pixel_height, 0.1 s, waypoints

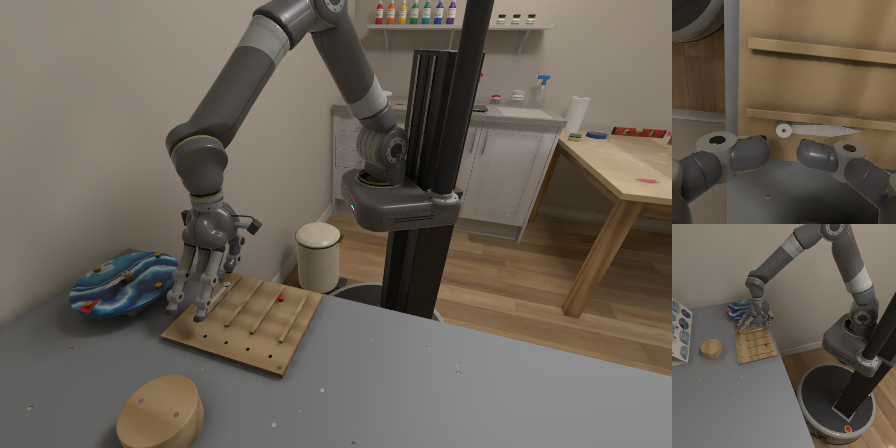R -241 446 534, 0 100 0, -26 0 -97, 18, tips 0 -22 158, 30 125 157, 0 19 160, -30 125 157. Base. Camera 486, 1 50 86, 100 -1 0

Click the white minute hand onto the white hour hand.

R224279028500500500500t500500500i500499500m500501501r500501499 B501500500
